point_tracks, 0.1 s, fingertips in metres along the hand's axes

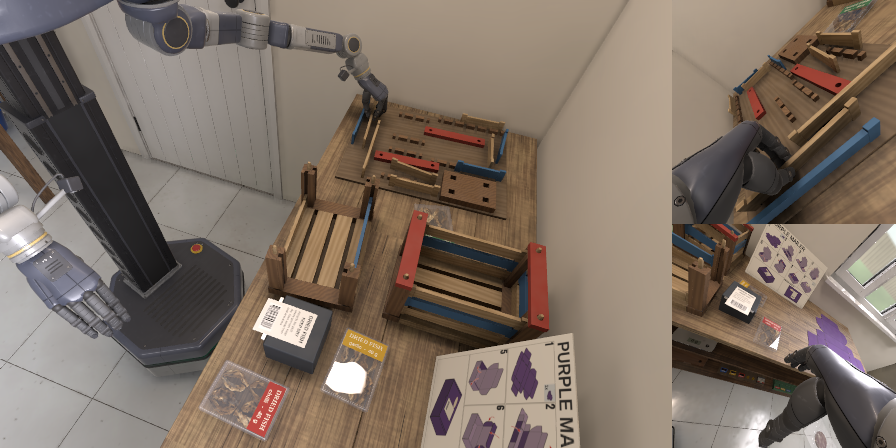R -416 135 667, -7 62 78, 82 48 -31, 96, tips 15 -12 123, 21 106 124, 4 106 125, -13 107 122, -28 104 102. L 125 -375 1305, -6 62 78, -92 -34 20, 3, tips 16 -37 124, 21 -56 126, 4 -54 125, -13 -50 122, -28 -50 110. Base. Camera 826, 6 -62 -78
0: (65.8, 263.2, 0.573)
1: (79.2, 282.2, 0.685)
2: (120.4, 317.9, 0.649)
3 thumb: (0.015, -0.012, 0.123)
4 index: (0.021, 0.106, 0.124)
5 middle: (0.004, 0.106, 0.125)
6 ring: (-0.013, 0.107, 0.122)
7 little: (-0.028, 0.104, 0.102)
10: (376.1, 82.7, 1.211)
11: (368.0, 113.4, 1.307)
12: (374.2, 115.2, 1.302)
13 thumb: (0.016, -0.037, 0.124)
14 index: (0.021, -0.056, 0.126)
15 middle: (0.004, -0.054, 0.125)
16 ring: (-0.013, -0.050, 0.122)
17 little: (-0.028, -0.050, 0.110)
base: (0.000, 0.000, 0.000)

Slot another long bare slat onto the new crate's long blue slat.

0: (65.6, 263.2, 0.573)
1: (79.1, 282.2, 0.685)
2: (120.4, 317.9, 0.649)
10: (376.1, 82.7, 1.211)
11: (368.4, 113.5, 1.307)
12: (373.8, 115.1, 1.303)
13 thumb: (0.017, -0.055, 0.117)
14 index: (0.020, -0.043, 0.121)
15 middle: (0.004, -0.049, 0.123)
16 ring: (-0.012, -0.045, 0.120)
